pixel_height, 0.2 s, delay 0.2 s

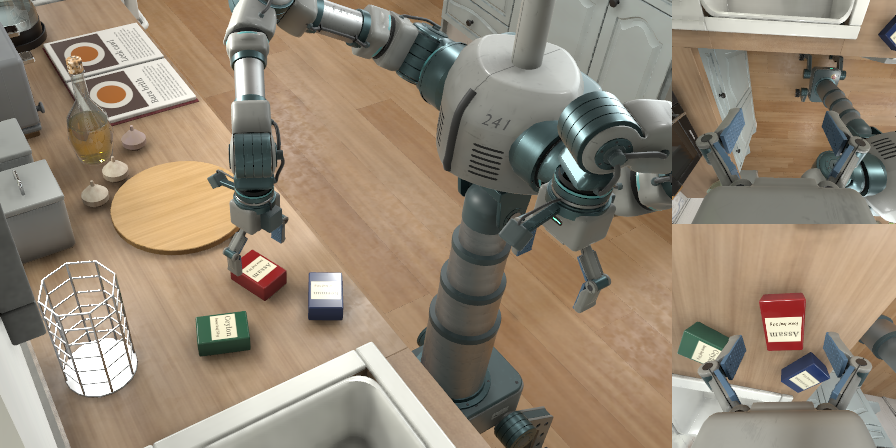R -108 930 924, -1 100 -1, 63 1 78, 96. L 284 659 627, 0 100 0, -52 0 85, 96. Base. Camera 995, 2 68 74, 100 -3 0

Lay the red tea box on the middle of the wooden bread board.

R256266034500500499500 L550278336 B500500500
